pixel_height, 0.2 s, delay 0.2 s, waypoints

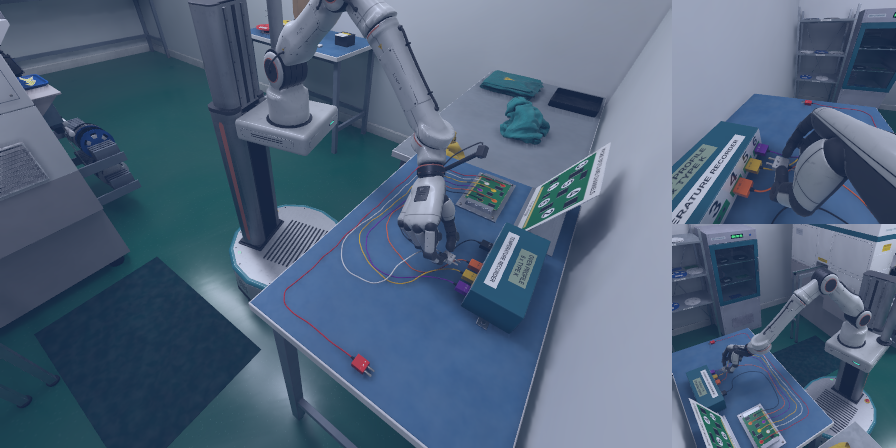R 286 561 470, 43 83 -36, -64 0 -77, 8, tips 25 46 154, 25 86 157, 10 64 89, -14 61 80, -31 59 73. Base. Camera 615, 2 70 71, 100 -3 0

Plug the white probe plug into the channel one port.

R456243055501503501492t501507497i501493497m500499501r500500500l501500500 B501500500
